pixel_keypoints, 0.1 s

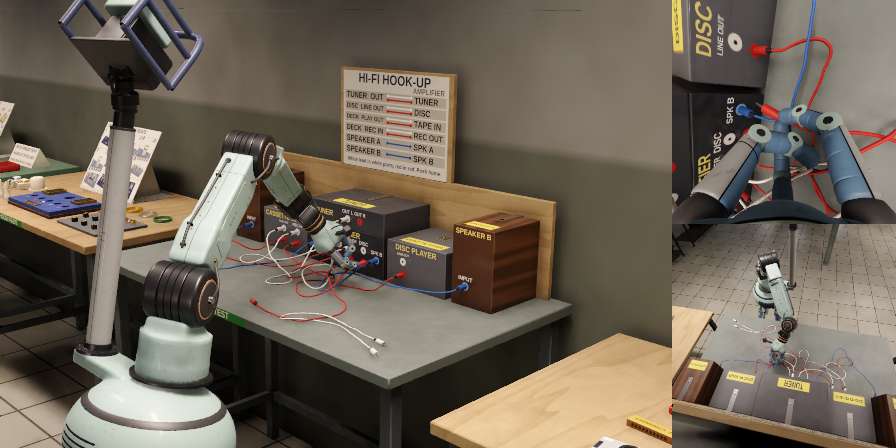R 50 109 2365, 65 67 36, -70 71 -5, 13, tips 0 28 102, 5 -2 141, -10 1 143. Base. Camera 745, 0 -97 -24

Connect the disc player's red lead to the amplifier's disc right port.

R486517507513552517507563515t500500500i486498491m512500495 B500500500
